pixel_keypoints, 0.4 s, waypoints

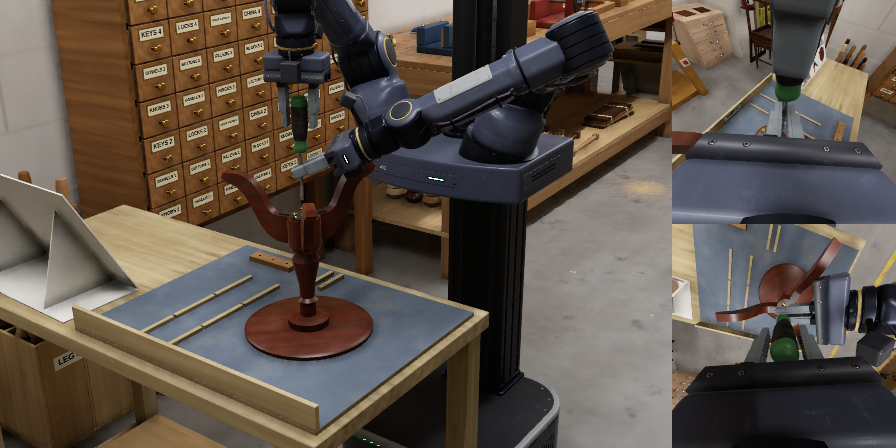R -65 -186 1624, 3 92 38, 96 8 -28, 41. L -67 -97 1661, -88 35 32, 17 -39 91, 5. Base. Camera 848, -3 -93 -37

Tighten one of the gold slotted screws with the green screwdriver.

R460245500457344496468344505 L521383500464417498462422501 B500500500
